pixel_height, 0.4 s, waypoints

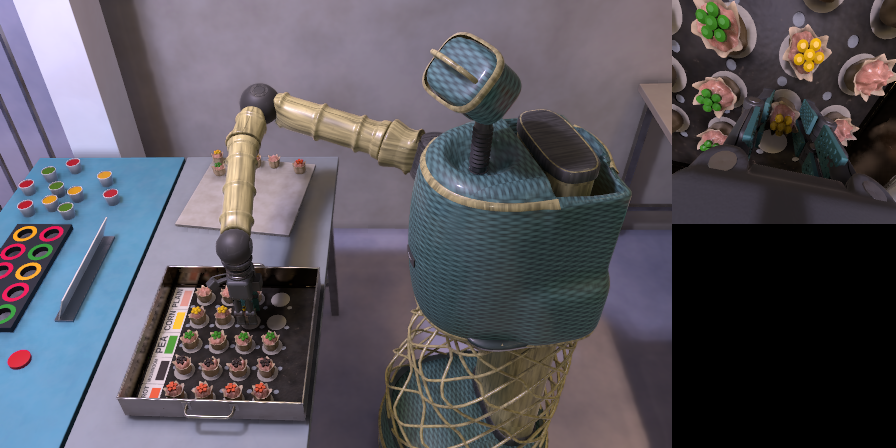R -290 1219 1077, 0 100 -1, 6 1 100, 36. Base. Camera 1261, -3 65 76, 100 5 0

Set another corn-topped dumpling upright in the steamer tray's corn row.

R248314032500500500499
